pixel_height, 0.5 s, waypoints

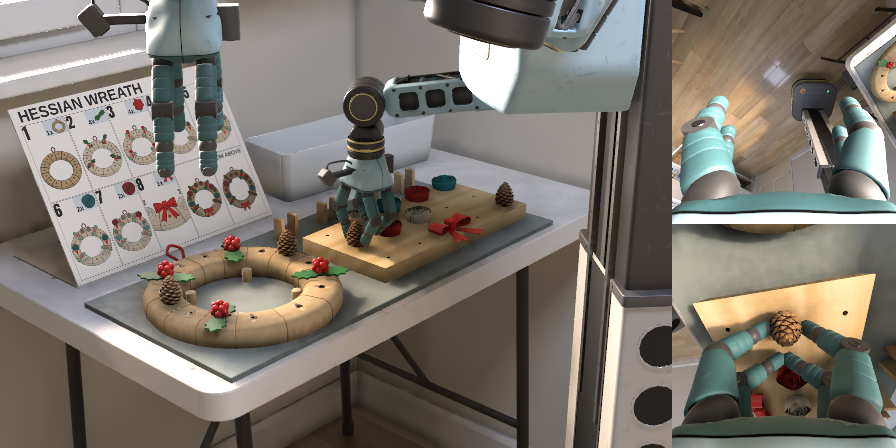R 41 698 1695, 0 100 0, -62 0 79, 26, tips 19 -19 130, 19 23 131, -19 5 125, -19 -5 125. L -137 311 986, 0 100 0, -5 0 100, 112, tips 19 66 131, 19 -66 131, -19 -66 131, -19 66 131. Base. Camera 754, 0 37 93, 100 1 0

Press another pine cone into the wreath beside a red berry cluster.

R365221073500500500485t500518493i500470486m500489494r500511494 L191138442 B500500500
